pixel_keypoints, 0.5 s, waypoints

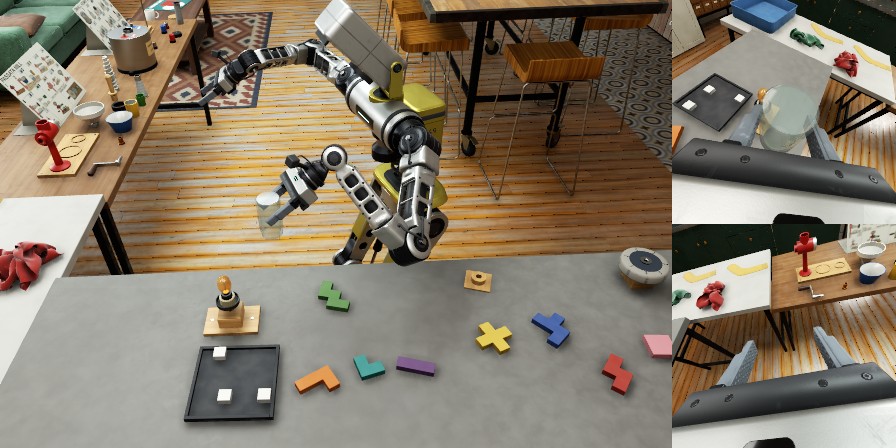R -460 -442 1864, -82 50 30, -10 -63 77, 79. L -165 -29 1303, -77 62 13, -35 -59 73, 59. Base. Camera 1088, -3 -77 -64

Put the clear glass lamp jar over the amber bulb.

R393279500 L469433500429468498436493502 B576495421
